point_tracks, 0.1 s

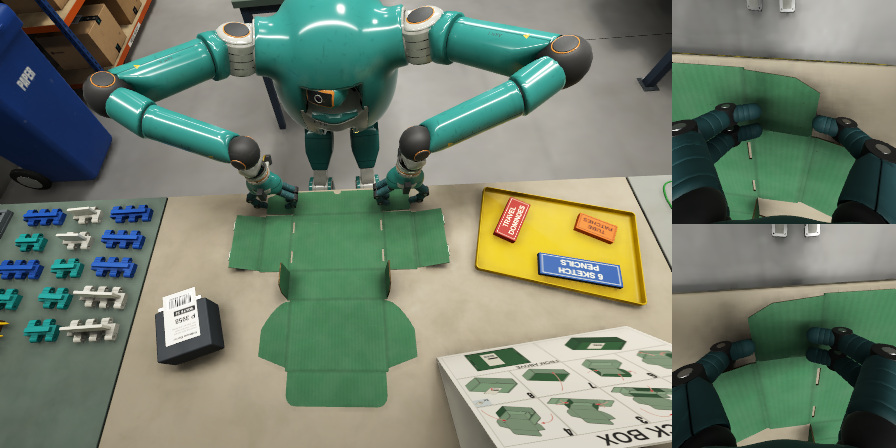R -163 -53 915, 17 44 88, 99 -7 -15, 51, tips 0 -38 132, 12 30 131, -12 30 131. L 168 -63 886, 0 45 89, 100 1 0, 50, tips 0 38 131, 12 -30 131, -12 -30 131. Base. Camera 785, -9 -45 -89
0: (261.8, 180.8, 0.809)
1: (265.6, 205.4, 0.920)
2: (289.6, 203.3, 0.909)
3: (0.000, -0.038, 0.132)
4: (0.012, 0.030, 0.131)
5: (-0.012, 0.030, 0.131)
10: (404.9, 174.4, 0.779)
11: (409.2, 200.1, 0.886)
12: (383.6, 199.9, 0.886)
13: (0.000, 0.038, 0.131)
14: (0.012, -0.030, 0.131)
15: (-0.012, -0.030, 0.131)
base: (0.000, 0.000, 0.000)

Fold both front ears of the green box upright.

0: (262.2, 177.3, 0.796)
1: (268.9, 202.6, 0.906)
2: (288.0, 200.7, 0.898)
3: (0.000, -0.025, 0.129)
10: (403.1, 170.8, 0.767)
11: (404.6, 197.4, 0.875)
12: (384.2, 197.1, 0.874)
13: (0.000, 0.027, 0.129)
